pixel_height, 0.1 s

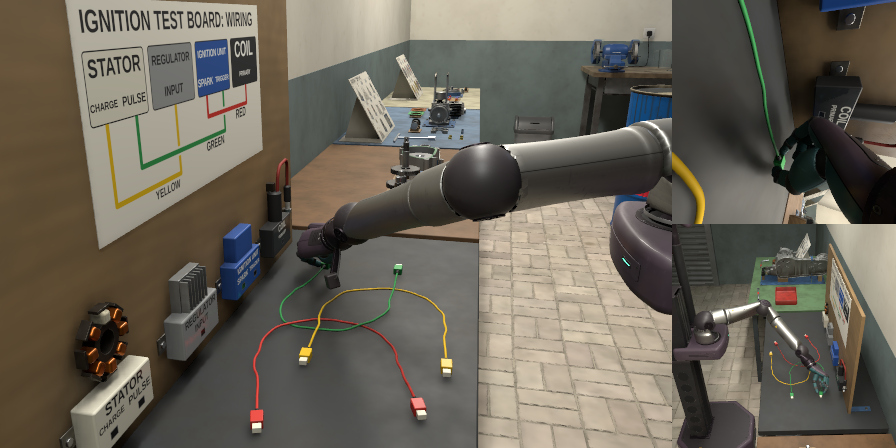R -25 501 1207, 26 67 69, -94 0 35, 10, tips 15 29 124, 16 64 125, 6 44 73, -10 40 66, -22 39 59. Base. Camera 515, 0 32 95, 100 0 0

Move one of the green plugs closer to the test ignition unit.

R324263014500500500496t500502500i500497500m500500501r500500500l500500500 B500500500
